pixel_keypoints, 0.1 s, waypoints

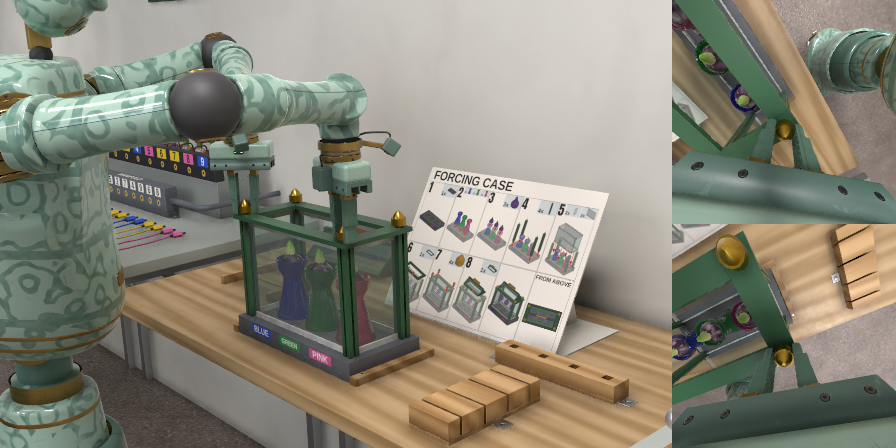R 14 16 1387, 5 97 25, 47 19 -86, 24. L -168 -32 1608, 4 97 25, -99 1 13, 23. Base. Camera 600, -5 -97 -24

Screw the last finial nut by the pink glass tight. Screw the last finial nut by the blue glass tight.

R504403500506509500510517501 L405378500401472503418474497 B499501500
